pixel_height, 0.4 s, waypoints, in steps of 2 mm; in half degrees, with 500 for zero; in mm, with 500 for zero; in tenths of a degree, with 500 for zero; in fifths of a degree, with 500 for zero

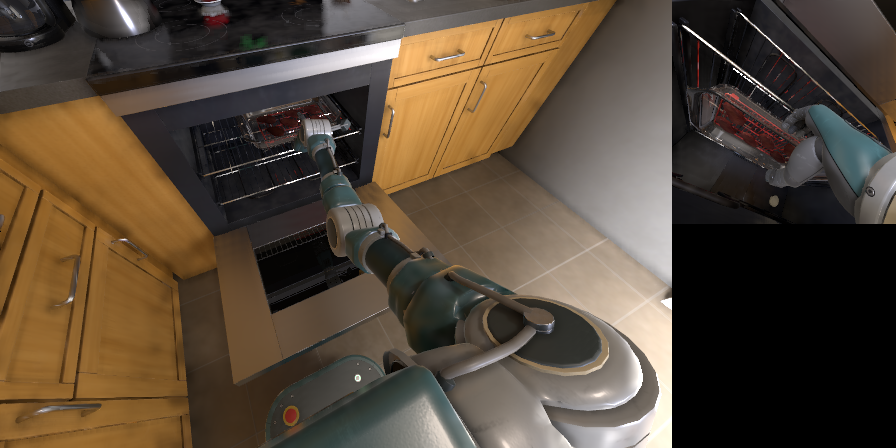R -121 501 757, -41 0 91, 1 100 0, 71, tips 15 4 124, 21 90 125, 4 90 126, -13 91 122, -27 92 108. Base. Head -25 55. Camera 1152, 0 82 57, 100 0 0

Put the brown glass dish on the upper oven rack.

R301127324500500500499t500501500i500500500m500498500r500500500l500500500 B500500500 E500500
